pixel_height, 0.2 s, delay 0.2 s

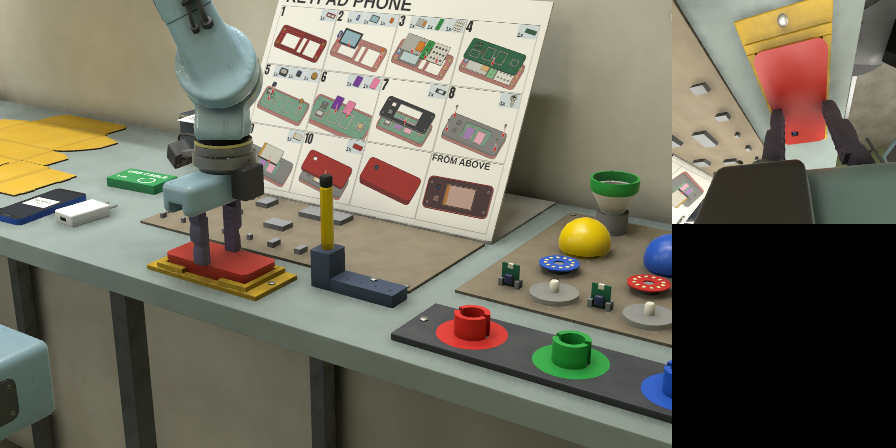R -128 391 1037, -1 100 -1, -59 -1 -81, 39. Base. Camera 421, -1 34 94, 100 2 0

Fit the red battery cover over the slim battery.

R225197082500500499502 B500500500
